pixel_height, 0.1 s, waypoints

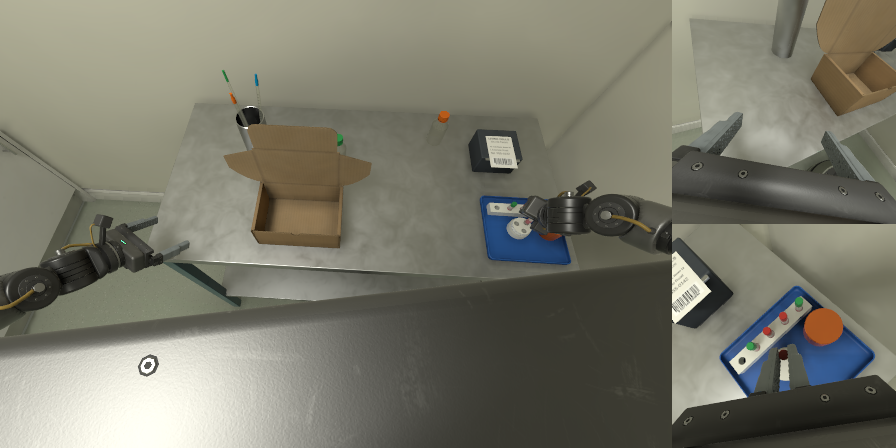R 529 735 367, 30 85 42, 81 0 -58, 12. L -422 718 310, 50 58 65, 81 -5 -58, 110. Base. Camera 818, 0 91 42, 100 0 0

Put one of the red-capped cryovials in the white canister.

R533216074500501500497 L167232101
